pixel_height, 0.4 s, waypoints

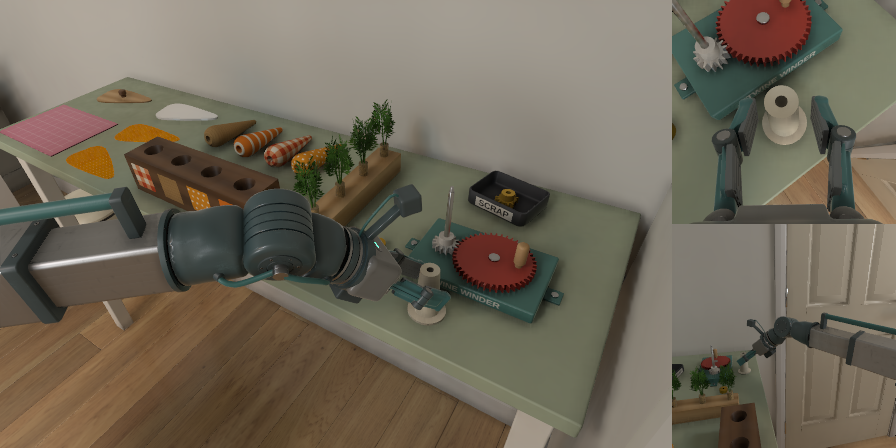R 86 434 401, 71 65 28, 36 0 -93, 48. Base. Camera 492, -4 63 77, 100 7 0

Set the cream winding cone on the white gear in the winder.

R426286048500500500500 B500500500
